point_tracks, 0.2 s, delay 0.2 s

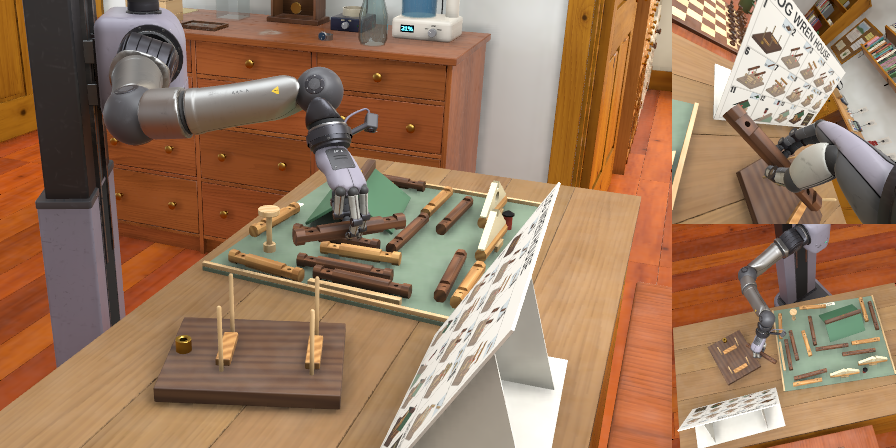R 20 5 1235, -2 92 39, 36 36 -86, 15, tips 13 26 104, 20 54 105, 6 54 105, -9 36 47. Base. Camera 643, 2 -92 -38
0: (350.8, 146.0, 1.188)
1: (344.3, 221.9, 1.250)
2: (353.7, 231.0, 1.219)
3: (0.013, 0.026, 0.104)
4: (0.020, 0.054, 0.105)
5: (0.006, 0.054, 0.105)
6: (-0.009, 0.036, 0.047)
base: (0.000, 0.000, 0.000)

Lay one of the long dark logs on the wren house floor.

0: (292.7, 172.8, 1.085)
1: (292.2, 256.2, 1.141)
2: (292.9, 262.9, 1.122)
3: (0.014, 0.038, 0.101)
4: (0.019, 0.047, 0.103)
5: (0.005, 0.048, 0.103)
6: (-0.008, 0.036, 0.047)
